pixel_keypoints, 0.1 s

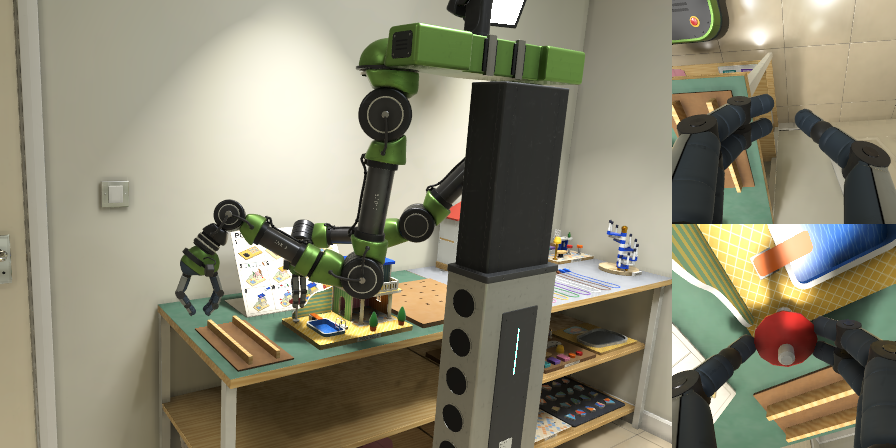R -126 243 1808, -4 99 16, 23 17 -96, 47, tips 0 -32 145, 12 32 146, -12 31 146. L -327 202 1358, -5 98 19, -91 3 -41, 18, tips 0 18 146, 12 -17 147, -12 -17 147. Base. Camera 680, 5 -98 -19

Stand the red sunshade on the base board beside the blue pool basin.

R461560500458611496461618504t500507499i500492499m500494499 L364552500t500500500i500500500m500500500 B500500500
